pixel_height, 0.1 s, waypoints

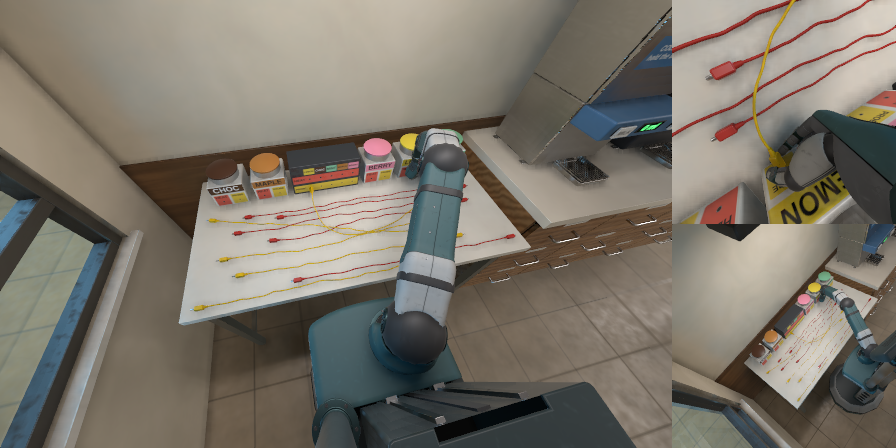R 381 698 773, 60 60 53, -63 76 -15, 12, tips 16 28 124, 15 66 126, 6 43 71. Base. Head -12 55. Camera 733, 0 82 57, 100 0 0

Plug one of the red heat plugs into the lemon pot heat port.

R418172044500500500499t500500500i500500500m500500500 B500500500 E501500
